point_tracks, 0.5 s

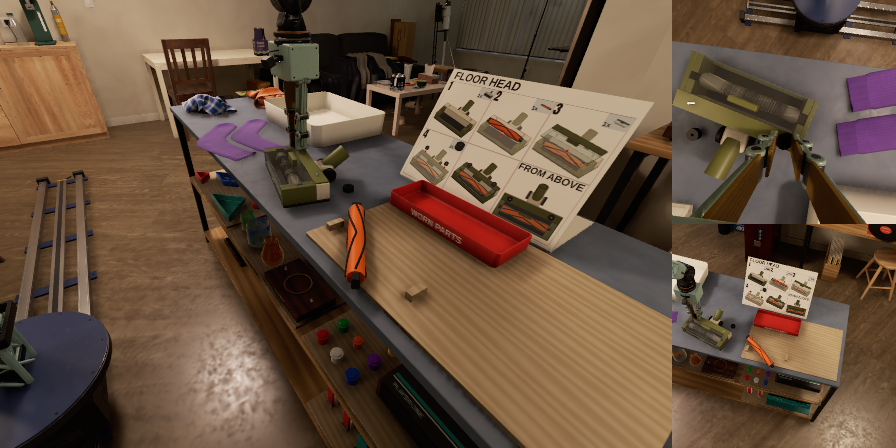R -108 -240 909, -1 83 56, -55 -47 69, 26. Base. Camera 391, 1 -83 -56
0: (294.5, 93.6, 0.842)
1: (300.7, 140.7, 0.893)
2: (293.1, 136.0, 0.924)
base: (0.000, 0.000, 0.000)

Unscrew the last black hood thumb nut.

0: (294.4, 93.7, 0.842)
1: (303.1, 138.8, 0.906)
2: (290.7, 137.9, 0.911)
